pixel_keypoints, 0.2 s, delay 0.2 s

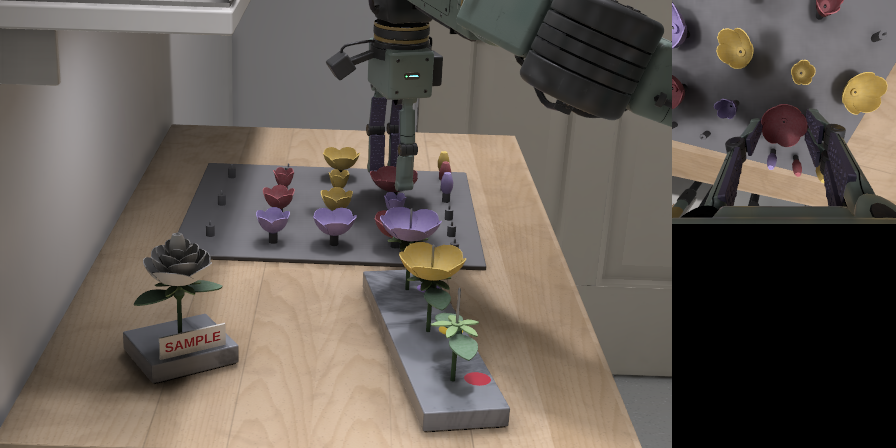R 70 -68 1329, -2 93 37, -27 -36 89, 55. Base. Camera 1327, 3 -93 -37

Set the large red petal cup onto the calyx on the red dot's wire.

R563230491569393492550367490 B500500500
